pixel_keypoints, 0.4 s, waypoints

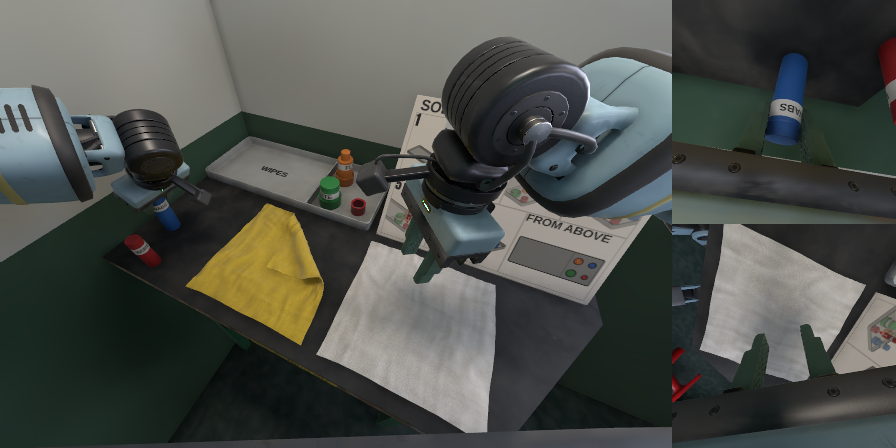R 110 50 335, -6 67 74, -18 -74 65, 36. L -377 -45 517, -52 33 79, -46 66 -59, 30. Base. Camera 432, 0 -66 -75

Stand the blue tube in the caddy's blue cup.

L289340306289414353313396349
